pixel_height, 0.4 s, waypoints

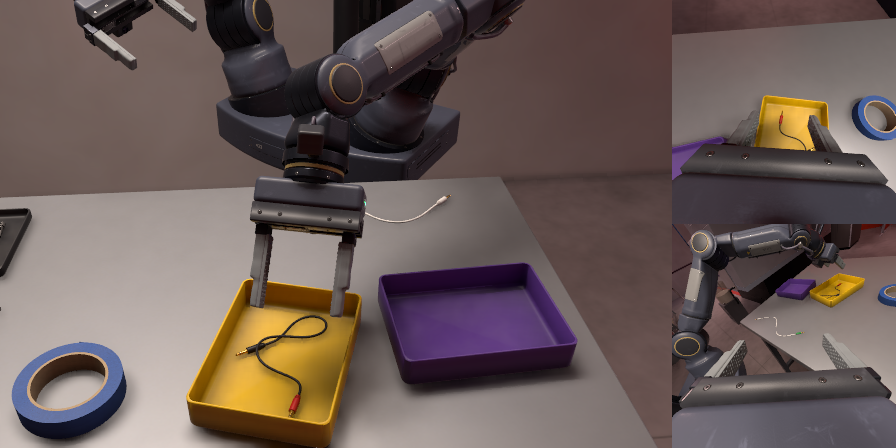R -260 348 977, 77 38 -51, -61 22 -76, 110. L -34 450 511, -12 71 -69, -99 0 17, 70. Camera 571, 1 57 82, 100 -1 0

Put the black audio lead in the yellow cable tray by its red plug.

R159040223500500500500 L301255155490500502500
